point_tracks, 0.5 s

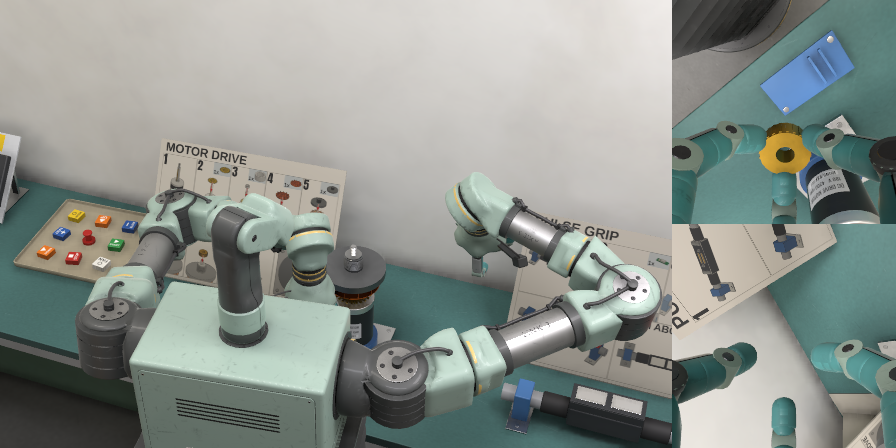R 274 47 1803, 22 35 91, -95 30 12, 43, tips 0 -29 147, 25 15 146, -25 14 147. L -45 206 1822, 1 78 63, -89 -28 36, 27, tips 0 22 146, 18 -11 146, -18 -10 145. Base. Camera 2258, -1 -78 -62
0: (480.0, 226.2, 1.694)
1: (502.6, 244.0, 1.800)
2: (469.3, 254.3, 1.807)
3: (0.000, -0.029, 0.147)
4: (0.025, 0.015, 0.146)
5: (-0.025, 0.014, 0.147)
10: (308.9, 287.1, 1.747)
11: (299.2, 331.4, 1.830)
12: (321.8, 339.8, 1.813)
13: (0.000, 0.022, 0.146)
14: (0.018, -0.011, 0.146)
15: (-0.018, -0.010, 0.145)
base: (0.000, 0.000, 0.000)

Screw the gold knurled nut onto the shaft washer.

0: (480.1, 226.1, 1.694)
1: (502.9, 244.0, 1.800)
2: (469.3, 254.3, 1.807)
3: (0.000, -0.029, 0.146)
4: (0.026, 0.015, 0.147)
5: (-0.025, 0.014, 0.146)
10: (319.5, 213.1, 1.720)
11: (312.0, 267.4, 1.791)
12: (329.1, 263.9, 1.798)
13: (0.000, 0.013, 0.142)
14: (0.007, -0.004, 0.140)
15: (-0.008, -0.004, 0.140)
